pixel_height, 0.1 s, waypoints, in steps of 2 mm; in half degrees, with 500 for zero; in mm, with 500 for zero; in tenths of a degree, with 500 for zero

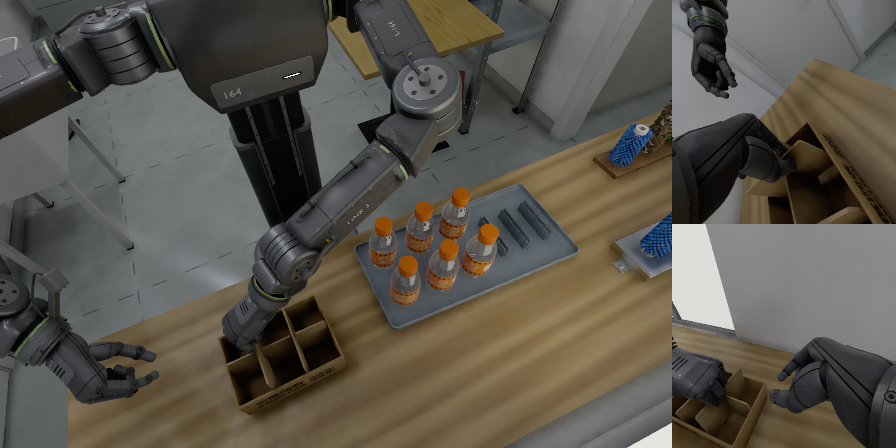R -311 532 131, 59 77 25, 40 0 -92, 6, tips 13 26 104, 13 52 105, 5 37 62, -8 34 56, -18 33 50. L -197 628 199, -1 99 -16, 88 8 47, 0, tips 13 -33 104, 14 -44 106, 6 -37 55, -9 -36 49, -18 -34 44. Base. Camera 1610, -7 83 55, 100 9 0

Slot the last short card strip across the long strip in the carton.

R148366539500500500501t500499500i500500500m501499499r500500499l500500500 L253338487t500493498i501507497m500500500r501501501l501501500 B500500500
